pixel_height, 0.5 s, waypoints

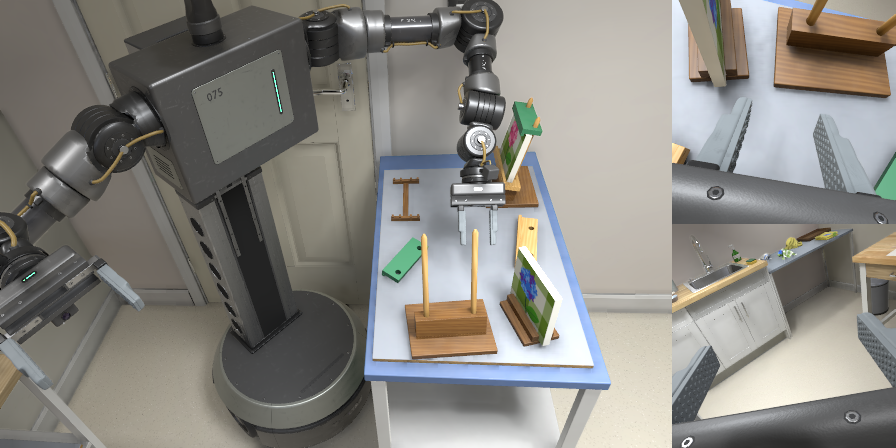R -328 434 333, 77 14 -63, -64 6 -77, 110. L 222 770 779, -8 69 -72, -99 1 12, 51. Camera 894, -7 66 75, 99 11 0

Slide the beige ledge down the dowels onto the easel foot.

R088336460 L529236077529521496517
